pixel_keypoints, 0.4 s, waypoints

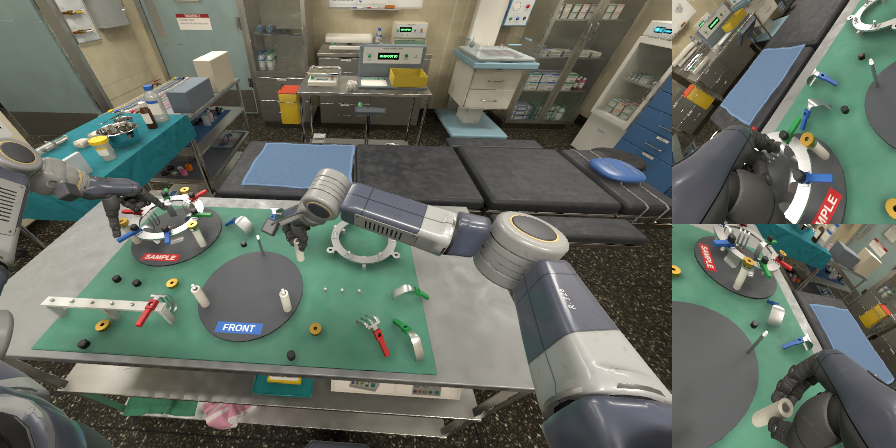R -94 48 631, 1 74 68, -61 -53 59, 12, tips 15 32 124, 24 59 125, 6 59 125, -10 41 57, -22 41 52. L -490 -13 637, 0 73 69, -53 58 -62, 72, tips 15 12 123, 15 -105 124, 6 -44 74, -10 -40 66, -21 -38 60. Base. Camera 606, 0 -73 -68

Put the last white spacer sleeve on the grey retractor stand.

R415434519428496525424490513t502512496i499493498m500494498r500501499l500500500 L277430498289506502322477495t500500500i501500500m500500500r500500501l500500500 B500500500
